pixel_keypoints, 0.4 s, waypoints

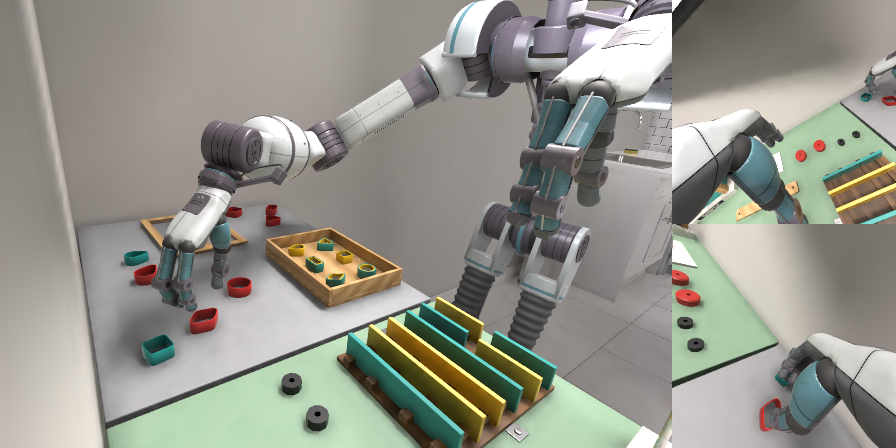R -226 109 620, -6 94 34, -43 29 -85, 51, tips 21 22 153, 34 94 155, 9 94 154. L 221 -24 358, -7 94 34, 77 -16 61, 119, tips 22 14 152, 30 -130 154, 6 -130 154. Base. Camera 416, 7 -94 -34

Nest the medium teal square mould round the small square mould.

R317529407348622412298650414t500500500i500500500m500500500 L765263499751451500693477499 B500500500
